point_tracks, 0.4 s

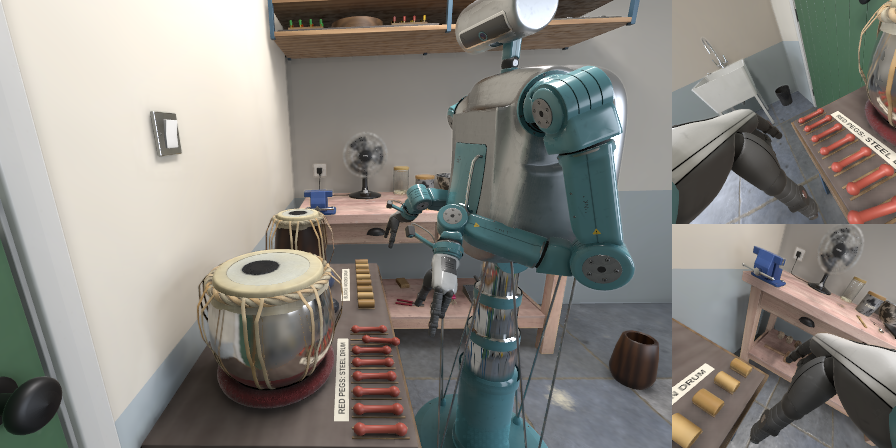R 195 59 1204, -31 91 26, 0 -27 96, 69, tips 15 -11 123, 15 103 124, 6 43 74. L 194 198 704, -31 91 26, 0 -27 96, 69, tips 15 11 123, 15 -103 124, 6 -43 74. Base. Camera 526, -3 -96 -27
0: (399.2, 209.0, 1.173)
1: (389.4, 242.9, 1.161)
2: (385.6, 235.1, 1.247)
3: (0.015, -0.011, 0.123)
4: (0.015, 0.103, 0.124)
5: (0.006, 0.043, 0.074)
10: (446.6, 265.8, 0.672)
11: (419.3, 303.9, 0.747)
12: (430.1, 326.4, 0.661)
13: (0.015, 0.011, 0.123)
14: (0.015, -0.103, 0.124)
15: (0.006, -0.043, 0.074)
base: (0.000, 0.000, 0.000)

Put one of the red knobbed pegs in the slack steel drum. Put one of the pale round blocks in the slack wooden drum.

0: (394.6, 208.9, 1.187)
1: (384.3, 241.1, 1.186)
2: (382.0, 236.3, 1.245)
3: (0.015, 0.007, 0.125)
4: (0.015, 0.079, 0.126)
10: (440.4, 264.6, 0.683)
11: (415.9, 305.5, 0.744)
12: (422.0, 320.3, 0.685)
13: (0.015, -0.007, 0.125)
14: (0.015, -0.079, 0.126)
